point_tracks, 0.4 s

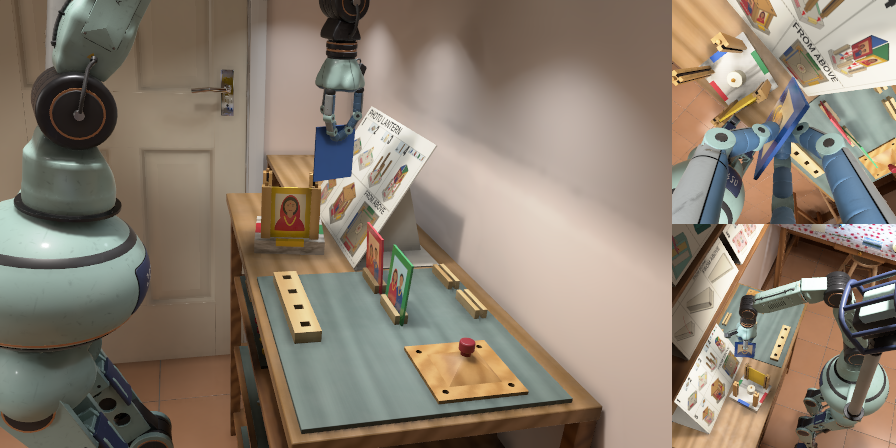R 4 -181 1223, -4 93 38, 54 34 -77, 0, tips 0 -13 145, 4 1 146, -6 1 146. Base. Camera 533, 6 -93 -35
0: (339.6, 71.8, 1.178)
1: (334.1, 131.6, 1.231)
2: (339.5, 133.9, 1.215)
3: (0.000, -0.013, 0.145)
4: (0.004, 0.001, 0.146)
5: (-0.006, 0.001, 0.146)
base: (0.000, 0.000, 0.000)

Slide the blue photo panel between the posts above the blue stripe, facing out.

0: (309.3, 67.2, 1.249)
1: (305.8, 123.3, 1.308)
2: (308.4, 126.4, 1.283)
3: (0.000, -0.001, 0.138)
4: (-0.016, -0.009, 0.131)
5: (0.013, -0.008, 0.132)
